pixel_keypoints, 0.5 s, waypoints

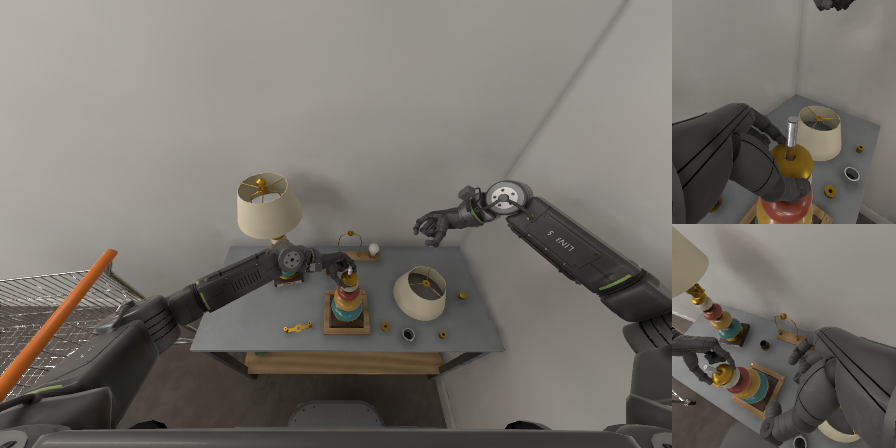R 211 40 565, -61 77 21, -14 -37 92, 30, tips 13 10 91, 13 69 91, 5 36 62, -8 34 55, -18 33 50. L 37 155 652, 55 78 30, -57 61 -55, 30, tips 15 -10 105, 12 -68 106, 6 -37 53, -8 -36 47, -18 -35 43. Base. Head 0 48. Camera 856, 0 -67 -74

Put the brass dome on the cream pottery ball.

R616467499588530492576515505t500500500i500501500m500500500l500500500 L489532499506589496517566504t499507500i500493500m500501503r500502502l500500502 B500501500
